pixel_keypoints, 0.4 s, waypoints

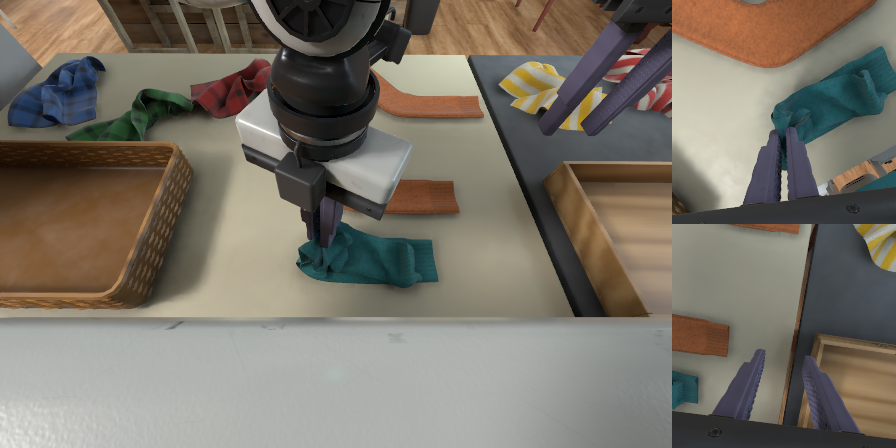R 300 -129 339, 0 50 86, 100 1 0, 45. L -18 11 340, -5 49 87, 89 42 -18, 7. Base. Head 0 60. Camera 1145, 0 -50 -87

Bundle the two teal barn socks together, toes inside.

R837178500 L527439485508526498491518480 B500500500
